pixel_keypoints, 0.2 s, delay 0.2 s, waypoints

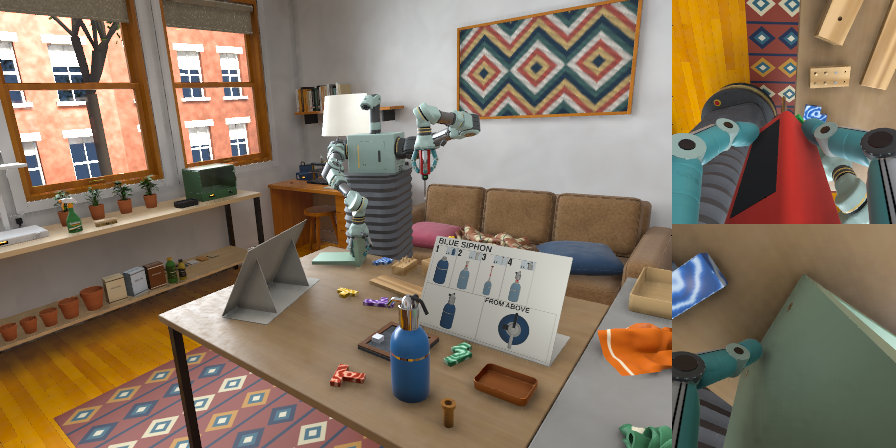R 106 135 2032, 3 95 31, -96 -6 28, 40, tips 0 -28 146, 23 14 147, -25 14 147. L 385 -232 1882, 7 97 23, -18 24 -95, 39, tips 0 24 145, 21 -19 145, -28 -6 145. Base. Camera 705, -7 -96 -26

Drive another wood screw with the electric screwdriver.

R521494496531531495512529499t500483500i518511500m485508500 L587376500588419504587417496t500462474i457529459m550521458 B500500500
